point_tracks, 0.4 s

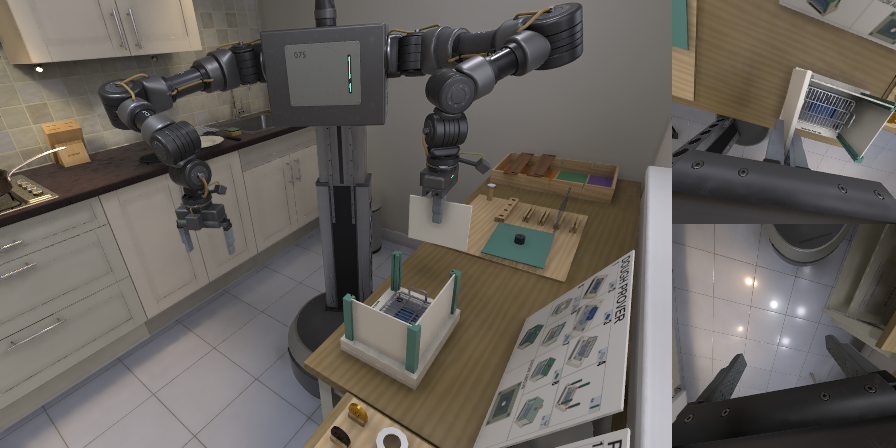R -332 63 939, 6 88 47, 98 4 -19, 110. L 244 -17 850, 6 88 47, -55 42 -72, 3. Base. Camera 1413, -6 -88 -47
0: (198.3, 205.8, 0.883)
1: (186.9, 245.7, 0.951)
2: (231.9, 248.1, 0.927)
10: (440.9, 168.1, 0.794)
11: (435.4, 217.9, 0.842)
12: (438.7, 214.0, 0.859)
base: (0.000, 0.000, 0.000)

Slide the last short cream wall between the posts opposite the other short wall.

0: (198.6, 205.6, 0.883)
1: (187.1, 245.5, 0.952)
2: (232.2, 247.9, 0.927)
10: (429.8, 180.1, 0.791)
11: (424.4, 229.1, 0.840)
12: (428.0, 225.6, 0.854)
